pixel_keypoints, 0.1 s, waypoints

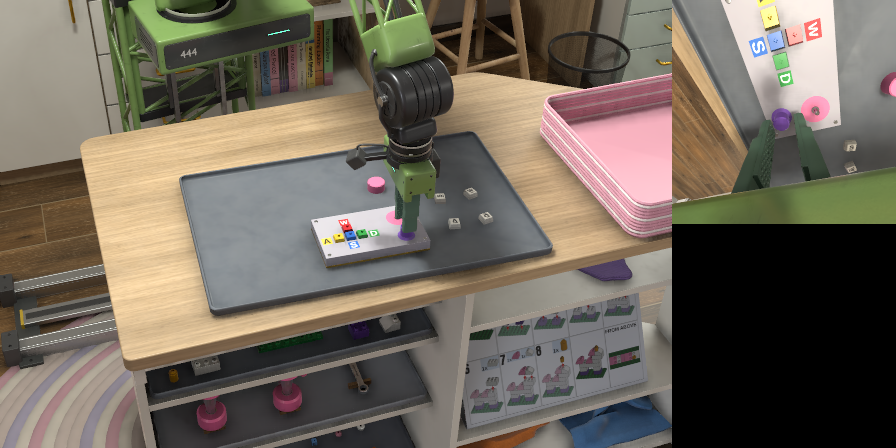R 110 1 1524, 0 78 63, -25 -61 75, 26. Base. Camera 1004, 0 -78 -63

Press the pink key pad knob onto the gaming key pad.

R568390505570496505561470505 B500501500
